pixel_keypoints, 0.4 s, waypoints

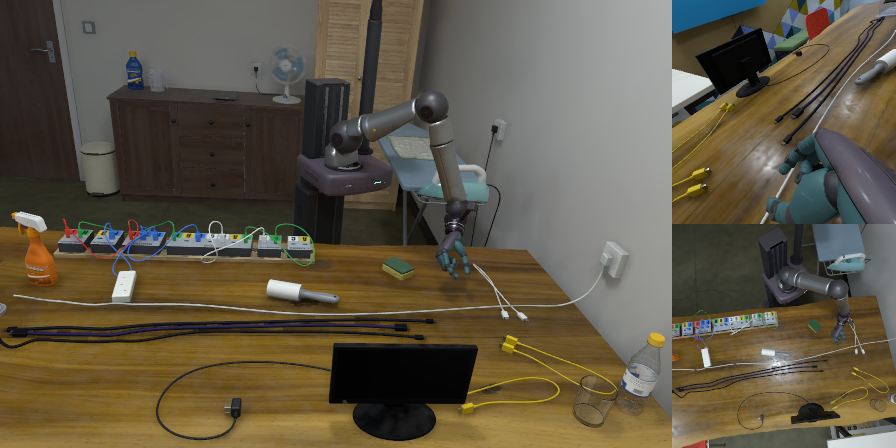R 385 150 1572, 37 89 -28, -88 24 -41, 17, tips 15 25 124, 16 69 125, 6 44 75, -10 40 66, -21 39 60. Base. Camera 1647, 7 -90 -43

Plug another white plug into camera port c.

R606519500628568501617575499t500500500i500500500m500500500r500500500l500500500 B570557498
